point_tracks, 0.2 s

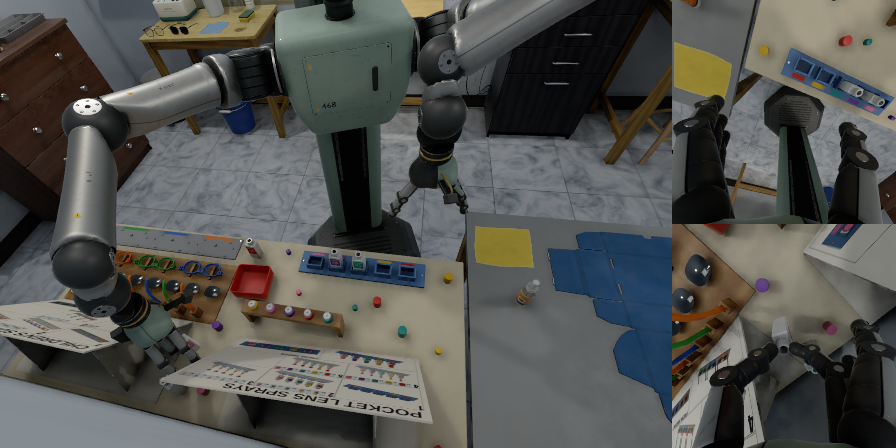R -350 252 721, 12 60 79, 58 60 -54, 11, tips 0 -16 145, 23 80 144, 0 13 146, -23 78 145. L 201 -40 726, 12 60 79, -99 16 2, 126, tips 0 76 145, 23 -74 147, 0 -74 147, -23 -74 147. Base. Camera 1557, -12 -60 -79
0: (143.2, 317.8, 0.626)
1: (172.9, 332.4, 0.729)
2: (177.4, 343.6, 0.713)
3: (0.000, -0.016, 0.145)
4: (0.023, 0.080, 0.144)
5: (0.000, 0.013, 0.146)
6: (-0.023, 0.078, 0.145)
10: (432.6, 164.9, 0.631)
11: (393.2, 210.3, 0.728)
12: (459.1, 199.7, 0.724)
13: (0.000, 0.076, 0.145)
14: (0.023, -0.074, 0.147)
15: (0.000, -0.074, 0.147)
16: (-0.023, -0.074, 0.147)
base: (0.000, 0.000, 0.000)

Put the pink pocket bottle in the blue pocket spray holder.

0: (141.1, 314.5, 0.623)
1: (171.9, 331.6, 0.724)
2: (174.8, 338.9, 0.713)
3: (0.000, -0.010, 0.142)
4: (0.023, 0.078, 0.145)
5: (0.000, 0.002, 0.142)
6: (-0.023, 0.077, 0.145)
10: (432.6, 164.8, 0.631)
11: (393.2, 210.3, 0.728)
12: (459.1, 199.6, 0.724)
